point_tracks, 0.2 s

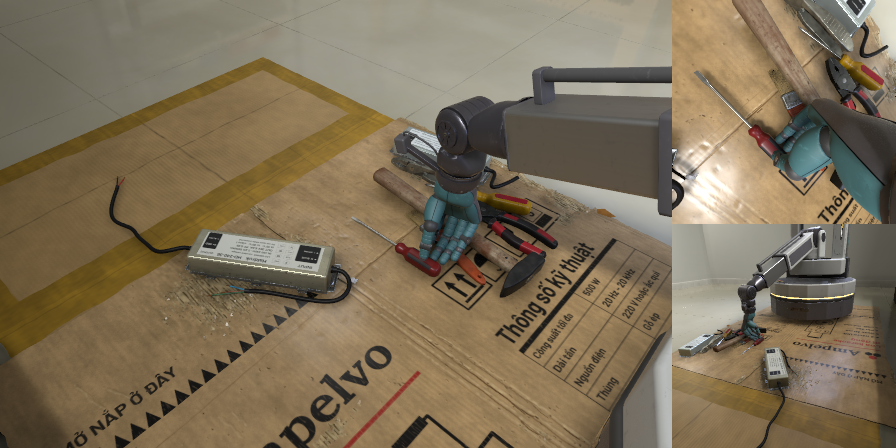R 148 46 864, -35 92 17, 45 0 89, 8, tips 15 35 121, 21 60 122, 4 57 122, -12 55 119, -27 57 107. Camera 655, 0 -73 -68
0: (454.8, 182.0, 0.843)
1: (423.5, 251.4, 0.851)
2: (428.8, 250.7, 0.876)
3: (0.015, 0.035, 0.121)
4: (0.021, 0.060, 0.122)
5: (0.004, 0.057, 0.122)
6: (-0.012, 0.055, 0.119)
7: (-0.027, 0.057, 0.107)

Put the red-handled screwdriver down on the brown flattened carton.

0: (454.7, 182.3, 0.843)
1: (423.7, 251.7, 0.853)
2: (428.3, 251.1, 0.875)
3: (0.015, 0.037, 0.121)
4: (0.021, 0.059, 0.122)
5: (0.004, 0.056, 0.122)
7: (-0.027, 0.057, 0.108)
